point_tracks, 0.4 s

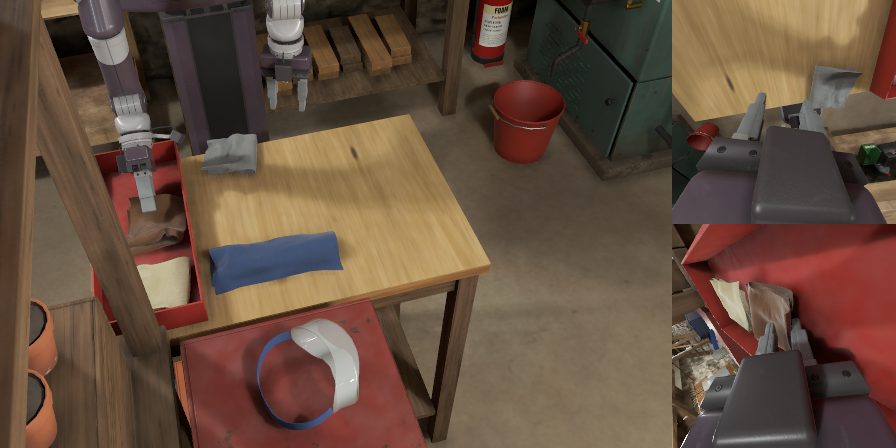R -392 -37 1465, 19 98 3, -15 0 99, 22. L -100 -254 1453, -2 72 69, -99 -8 6, 50. Base. Camera 1874, -3 -68 -74
0: (137.3, 149.1, 1.462)
1: (147.3, 205.0, 1.444)
2: (149.6, 205.5, 1.486)
10: (285.1, 50.0, 1.369)
11: (270.6, 100.1, 1.455)
12: (303.6, 102.4, 1.450)
base: (0.000, 0.000, 0.000)

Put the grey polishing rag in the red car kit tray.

0: (136.4, 145.9, 1.460)
1: (146.6, 202.0, 1.444)
2: (148.8, 202.3, 1.486)
10: (285.1, 49.9, 1.369)
11: (270.5, 100.0, 1.455)
12: (303.5, 102.4, 1.451)
